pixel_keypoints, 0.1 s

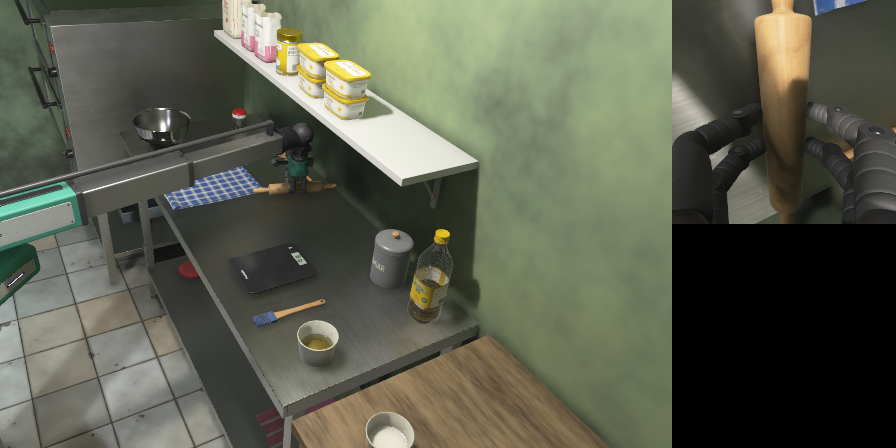R -149 -132 1950, -17 63 76, -25 -77 59, 33, tips 19 -24 146, 18 25 146, -18 25 146, -18 -24 146. Camera 1039, 9 -82 -56

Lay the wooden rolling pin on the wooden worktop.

R460413475457449486455435479t500518493i500475491m500475491r500524491
